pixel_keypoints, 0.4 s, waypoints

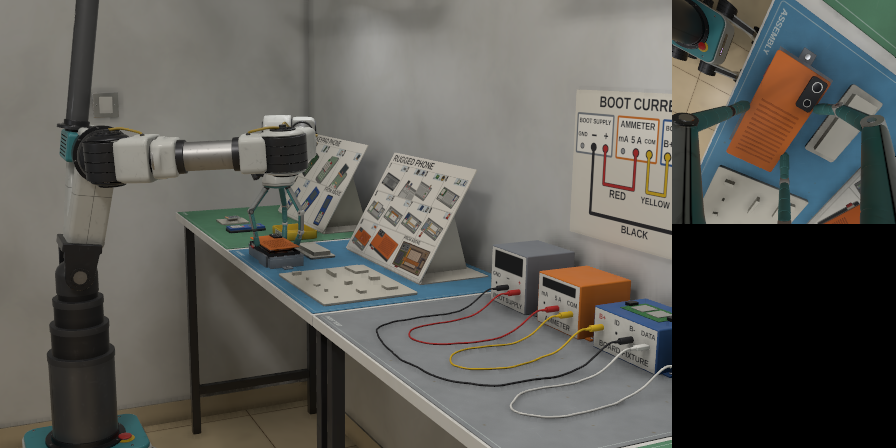R -148 43 2239, 2 98 19, 92 -9 38, 100, tips 0 -62 199, 46 28 199, -46 28 199. Base. Camera 518, 0 -98 -19

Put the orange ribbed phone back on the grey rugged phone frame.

R442460501425529502462523499t500516500i497488499m503490499 B500500500
